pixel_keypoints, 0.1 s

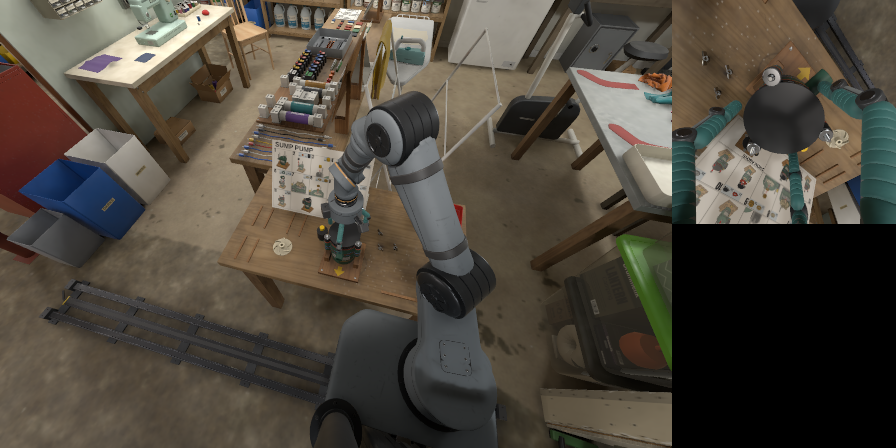R 30 37 852, 1 55 84, -26 81 -53, 124. Base. Head 15 57. Camera 915, 0 -54 -84

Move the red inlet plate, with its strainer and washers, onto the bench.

R508486503511494496503538509 B500500500
